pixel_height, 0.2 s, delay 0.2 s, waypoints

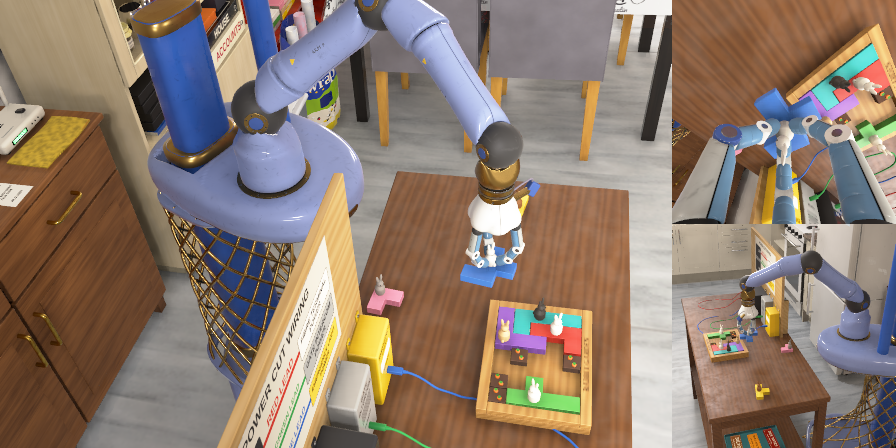R 174 976 938, -2 100 -1, 8 -1 -100, 13, tips 0 -13 145, 13 8 145, -13 8 145. Base. Camera 1122, -8 68 73, 99 11 0

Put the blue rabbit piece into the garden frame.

R496266147499526500512t500527481i467481471m535478467
